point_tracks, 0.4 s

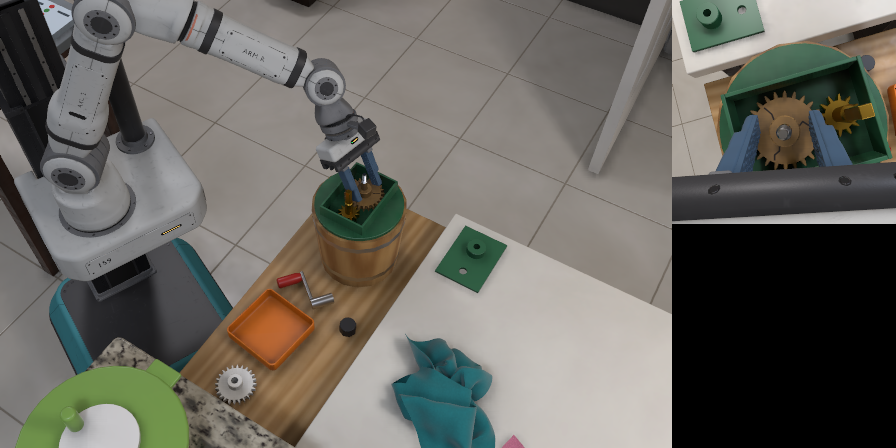R 55 -70 1427, 35 79 50, -70 58 -43, 44. Camera 1306, -2 -60 -80
0: (342.4, 131.8, 1.367)
1: (375.9, 176.7, 1.441)
2: (352.6, 195.5, 1.413)

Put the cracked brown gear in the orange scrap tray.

0: (342.5, 131.7, 1.367)
1: (368.5, 182.6, 1.432)
2: (360.3, 189.3, 1.422)
